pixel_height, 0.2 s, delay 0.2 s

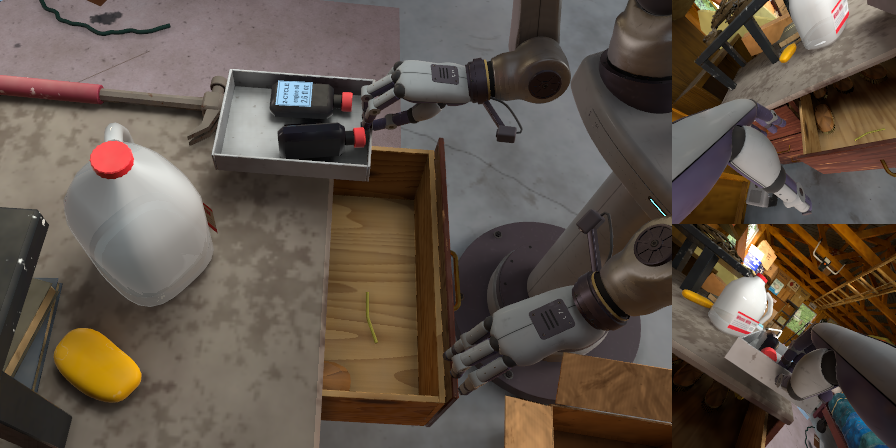R 103 729 594, -58 81 0, -81 -58 0, 1, tips 17 49 135, 24 68 138, 5 65 137, -11 28 71. L 251 736 240, 0 100 0, 95 0 32, 106, tips 17 12 136, 28 -115 137, 6 -116 138, -18 -116 134. Camera 1054, 5 87 49, 100 -6 0

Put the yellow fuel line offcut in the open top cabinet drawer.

R372121326500500501499t502520491i499488496m500489495r500500500 L498347317t500499500i500501501m500501500r500501500
